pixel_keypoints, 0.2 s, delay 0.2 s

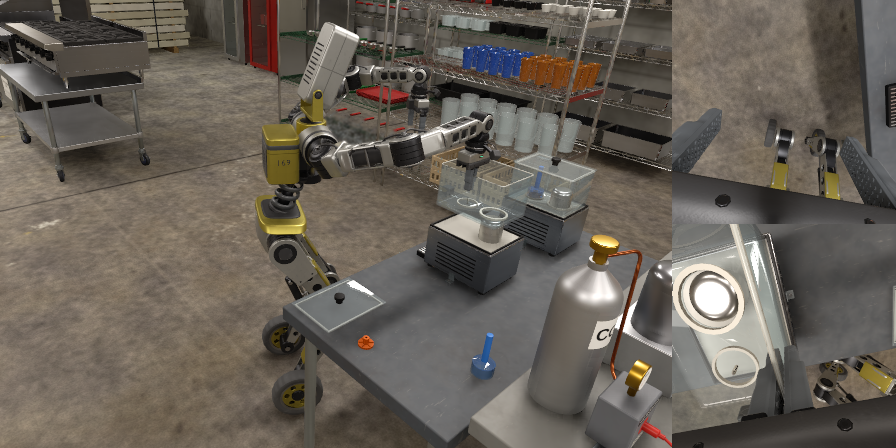R 423 -120 1641, -5 89 46, -76 27 -60, 3. L 324 -396 2101, -4 88 47, 23 46 -86, 110. Base. Camera 998, 4 -88 -47

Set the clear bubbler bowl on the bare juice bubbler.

R635406513631458511629459514 L581310500 B500500500
